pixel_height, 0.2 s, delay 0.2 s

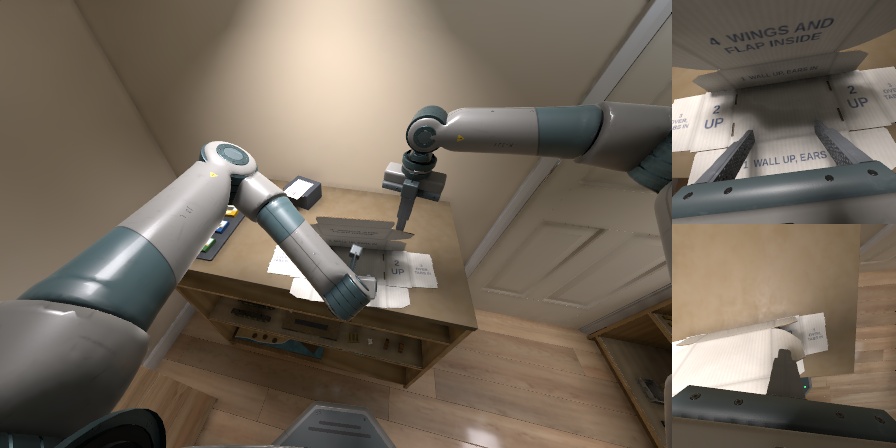R 177 433 433, 0 100 -1, 90 -1 -43, 0. L 38 594 369, 7 77 63, 99 0 -10, 110. Base. Camera 614, 0 70 71, 100 0 0

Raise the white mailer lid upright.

R397194194500491500500 L347278008497500500501 B500500500
